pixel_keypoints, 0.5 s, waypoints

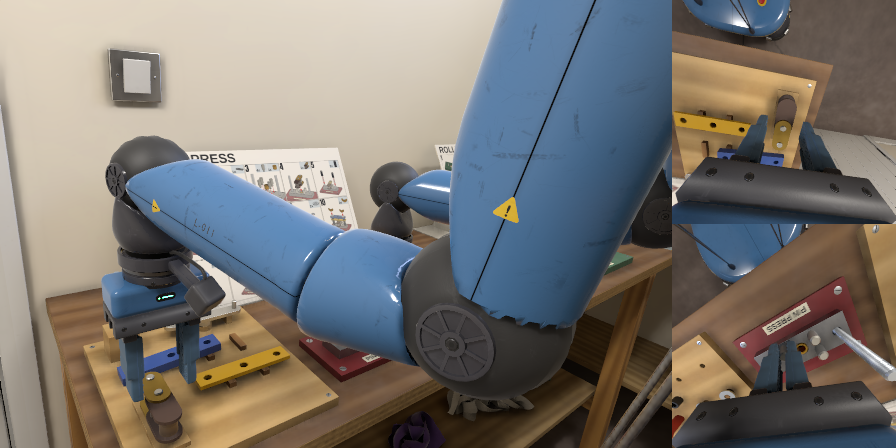R 71 159 722, -7 95 30, -95 2 -31, 11. L -191 167 489, -8 95 30, -79 13 -60, 45. Base. Camera 1204, 7 -95 -30

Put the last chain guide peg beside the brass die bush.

R550542500555643504529647497 L322615520315765544338753494 B500500500
